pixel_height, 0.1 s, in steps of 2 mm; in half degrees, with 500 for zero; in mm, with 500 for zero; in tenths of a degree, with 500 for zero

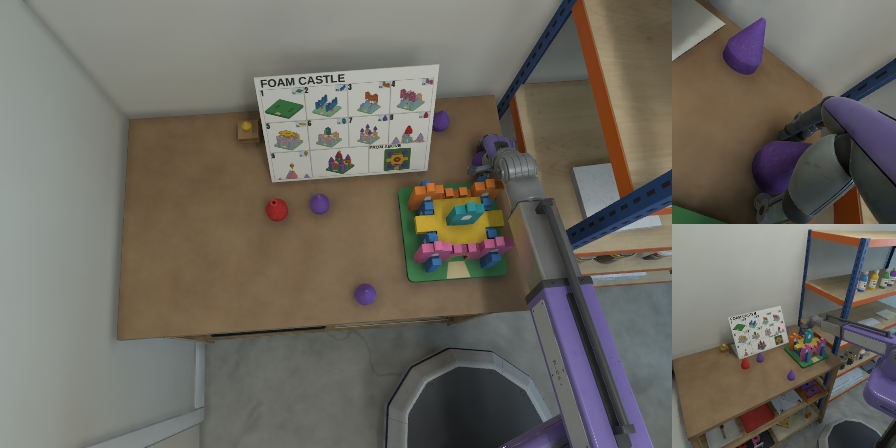R 389 1166 518, 0 100 0, 6 0 100, 64, tips 15 8 122, 24 87 123, 6 87 123, -9 31 79, -19 32 71. Base. Camera 2004, 0 96 28, 100 0 0

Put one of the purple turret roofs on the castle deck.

R482160419500500500499t500501500i500498500m500499500r500500499l501501500
